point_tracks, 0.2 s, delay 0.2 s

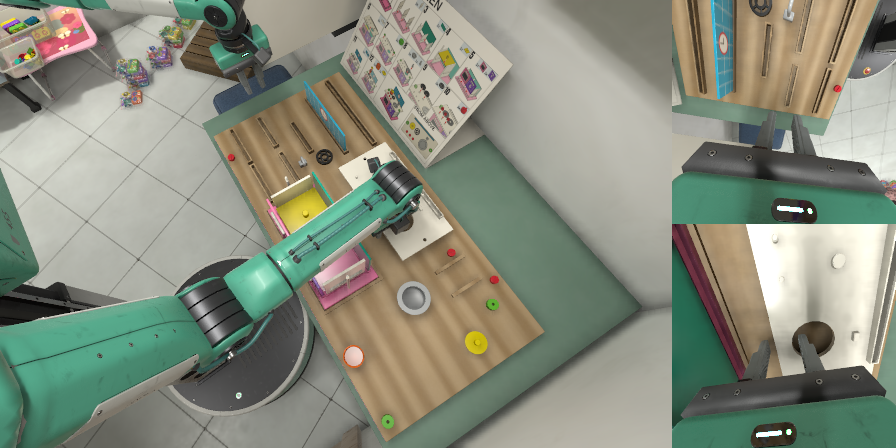R 117 8 821, 6 35 93, 85 -50 14, 41. L -188 -320 820, 6 35 94, -85 50 -13, 23. Base. Camera 1620, -6 -35 -93
0: (390.4, 205.8, 0.709)
1: (374.6, 233.2, 0.817)
2: (396.8, 219.9, 0.826)
10: (236.8, 40.5, 0.708)
11: (245.0, 87.9, 0.817)
12: (261.6, 79.4, 0.823)
base: (0.000, 0.000, 0.000)

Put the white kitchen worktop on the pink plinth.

0: (390.2, 206.7, 0.713)
1: (382.0, 229.4, 0.824)
2: (389.7, 224.8, 0.827)
10: (236.7, 40.5, 0.708)
11: (244.9, 87.9, 0.817)
12: (261.5, 79.4, 0.823)
